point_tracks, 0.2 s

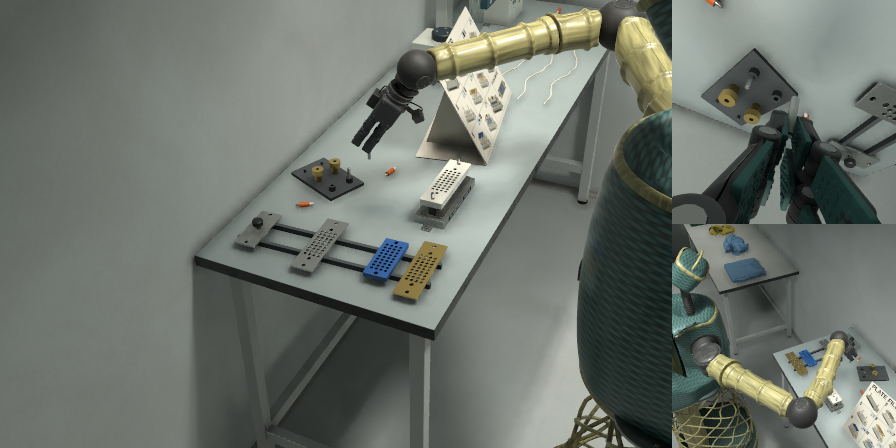R 68 -197 1927, -47 61 64, -29 57 -77, 7. Base. Camera 1140, -5 -81 -58
0: (389.7, 104.3, 1.850)
1: (365.3, 137.2, 1.937)
2: (362.3, 142.7, 1.917)
base: (0.000, 0.000, 0.000)

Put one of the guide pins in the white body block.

0: (412.0, 105.2, 1.832)
1: (385.4, 140.6, 1.912)
2: (384.0, 144.8, 1.896)
